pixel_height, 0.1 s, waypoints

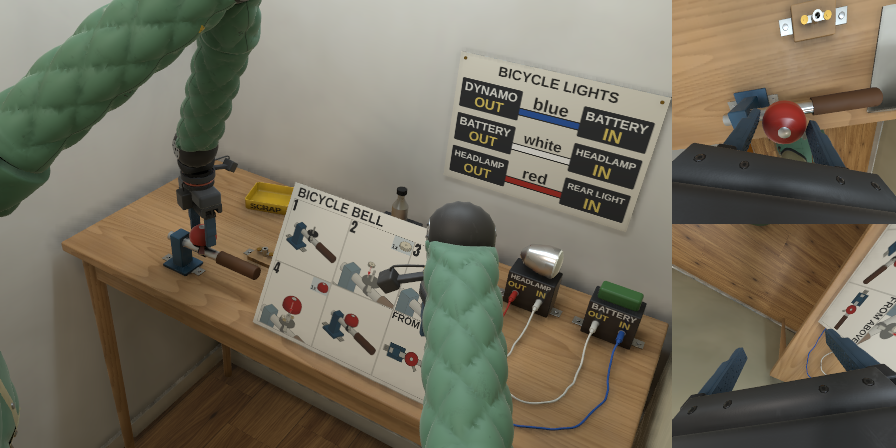R 174 665 682, 0 100 0, -19 0 98, 110. L -255 800 1176, 0 100 0, 57 0 -82, 65. Base. Camera 917, 2 55 84, 100 -4 0

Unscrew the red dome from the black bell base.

R439356252500500500500 L202231118500534500500 B500500500
